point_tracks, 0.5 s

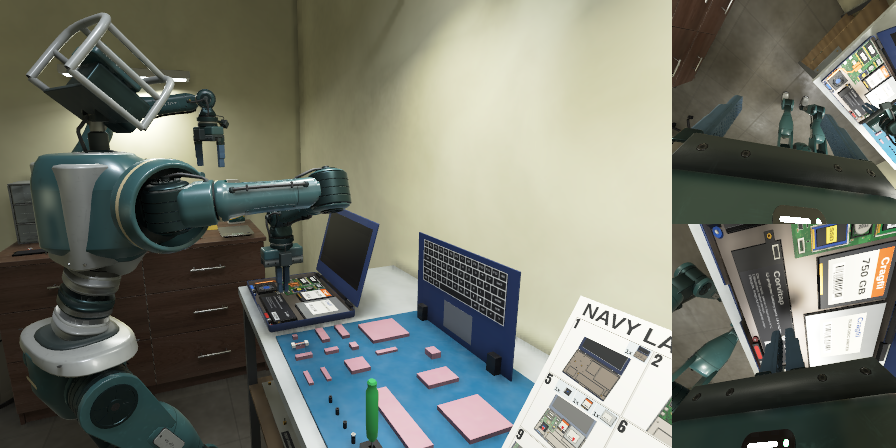R -152 181 1131, 0 98 22, 91 -9 40, 6. L -429 -209 1349, 1 98 22, 79 13 -60, 110. Base. Camera 490, -1 -98 -21
0: (280.6, 245.9, 1.105)
1: (277.5, 287.0, 1.125)
2: (286.4, 285.5, 1.136)
10: (206.9, 126.0, 1.323)
11: (221.2, 162.8, 1.310)
12: (198.5, 161.4, 1.388)
base: (0.000, 0.000, 0.000)

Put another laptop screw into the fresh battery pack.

0: (273.0, 241.4, 1.211)
1: (271.0, 279.0, 1.231)
2: (277.8, 277.4, 1.244)
10: (206.9, 126.0, 1.323)
11: (221.2, 162.7, 1.310)
12: (198.5, 161.4, 1.388)
